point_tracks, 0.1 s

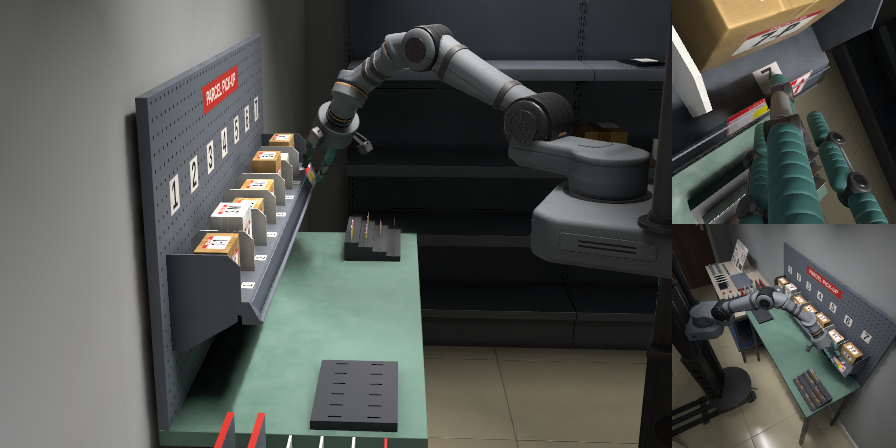R -48 -141 2222, -28 54 80, -22 -84 49, 42. Camera 706, -1 -96 -29
0: (329.0, 136.8, 2.127)
1: (318.4, 176.7, 2.207)
2: (313.3, 156.3, 2.238)

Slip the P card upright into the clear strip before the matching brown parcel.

0: (331.6, 133.7, 2.123)
1: (321.4, 171.2, 2.207)
2: (317.9, 157.5, 2.229)
